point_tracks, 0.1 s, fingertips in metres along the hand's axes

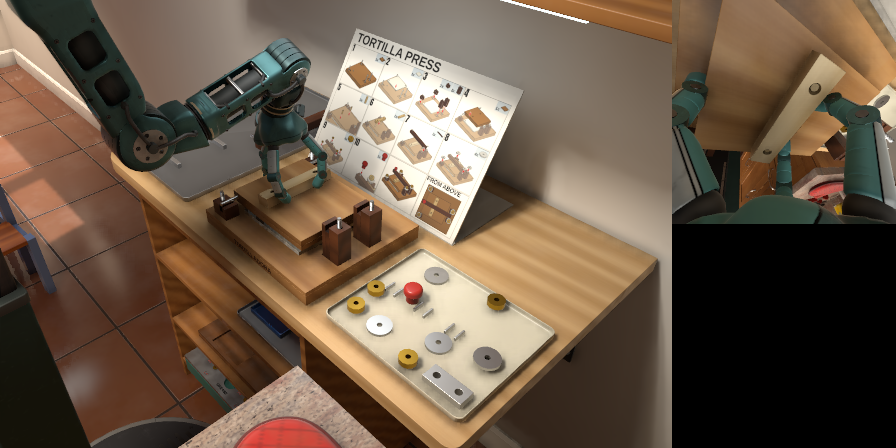R -78 -70 1140, 21 89 40, 62 20 -76, 100, tips 0 -92 146, 36 21 152, -36 21 152. Base. Camera 723, -1 -79 -61
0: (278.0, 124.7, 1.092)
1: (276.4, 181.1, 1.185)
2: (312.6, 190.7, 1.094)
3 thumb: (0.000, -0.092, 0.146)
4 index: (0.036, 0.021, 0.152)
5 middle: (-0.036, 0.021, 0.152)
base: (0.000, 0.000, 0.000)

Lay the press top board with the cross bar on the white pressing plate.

0: (277.4, 126.0, 1.094)
1: (278.2, 182.7, 1.182)
2: (309.8, 191.1, 1.102)
3 thumb: (0.000, -0.039, 0.153)
4 index: (0.006, 0.003, 0.139)
5 middle: (-0.006, 0.003, 0.139)
